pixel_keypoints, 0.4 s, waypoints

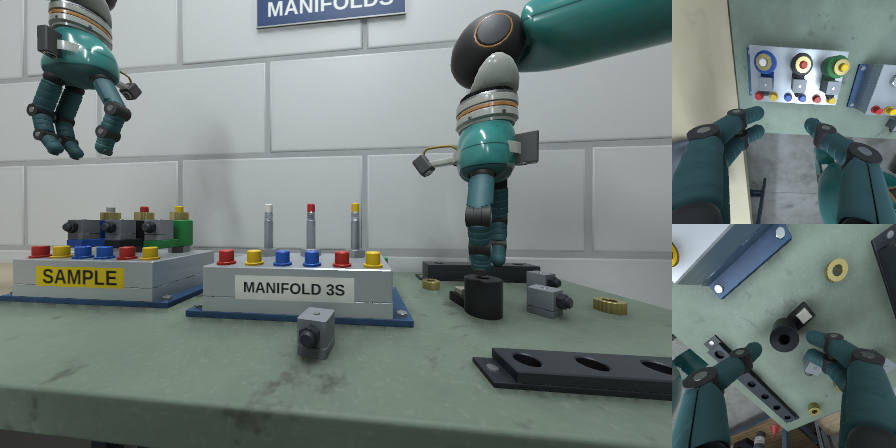R 172 37 260, 0 100 1, 62 0 78, 48, tips 0 -33 145, 12 32 146, -12 32 146. L -357 -113 318, 1 100 1, 99 -1 -10, 44, tips 0 32 146, 12 -30 147, -12 -30 147. Base. Head 6 0. Camera 105, 0 -100 0

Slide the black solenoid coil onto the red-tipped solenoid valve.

R646426503642588517648572491t500503500i500496500m500496500 L249254502270379499229382501t500500500i500500500m500500500 B500500500 E500500
